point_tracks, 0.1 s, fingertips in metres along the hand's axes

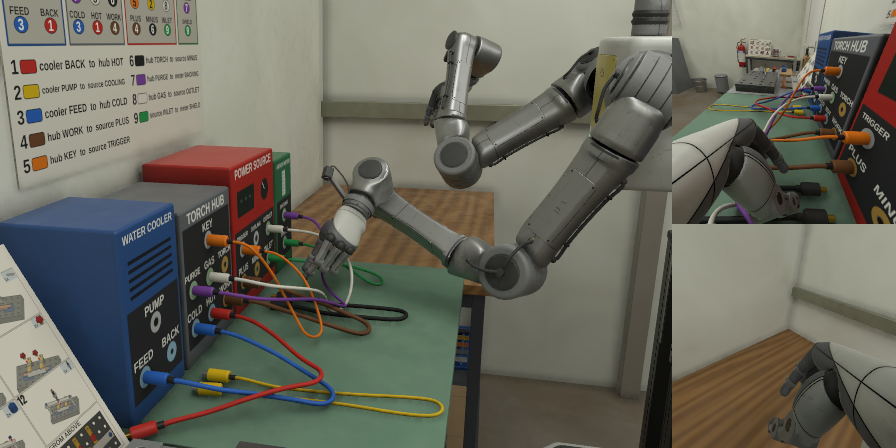R 263 -286 1832, -41 90 13, -21 -23 95, 18, tips 15 27 134, 16 75 136, 7 47 80, -11 43 71. L -54 88 1279, -61 77 18, -7 -28 96, 15, tips 15 -29 134, 17 -73 135, 7 -47 80, -11 -44 72. Base. Camera 507, 0 -96 -27
0: (448.0, 80.4, 1.817)
1: (431.8, 121.1, 1.814)
2: (427.1, 120.0, 1.850)
3 thumb: (0.015, 0.027, 0.134)
4 index: (0.016, 0.075, 0.136)
5 middle: (0.007, 0.047, 0.080)
6 ring: (-0.011, 0.043, 0.071)
10: (345.3, 221.0, 1.257)
11: (307.0, 265.2, 1.295)
12: (307.5, 271.6, 1.262)
13 thumb: (0.015, -0.029, 0.134)
14 index: (0.017, -0.073, 0.135)
15 middle: (0.007, -0.047, 0.080)
16 ring: (-0.011, -0.044, 0.072)
base: (0.000, 0.000, 0.000)

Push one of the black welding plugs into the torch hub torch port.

0: (448.0, 80.4, 1.816)
1: (431.8, 121.1, 1.814)
2: (427.1, 119.9, 1.850)
4 index: (0.016, 0.076, 0.136)
10: (344.2, 221.5, 1.257)
11: (305.9, 265.7, 1.295)
12: (306.5, 272.1, 1.262)
13 thumb: (0.015, -0.029, 0.135)
